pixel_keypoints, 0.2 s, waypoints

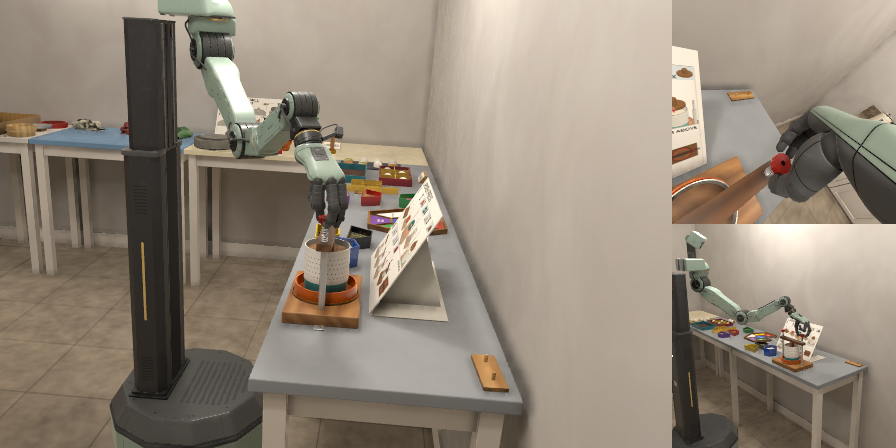R -22 -15 1342, -5 96 29, 44 28 -85, 38, tips 19 26 149, 31 84 150, 8 84 150, -14 51 74. Base. Camera 632, 5 -96 -29

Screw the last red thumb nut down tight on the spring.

R491407506483480503493490508t500501500i500499500m500500500r500499504 B500500500
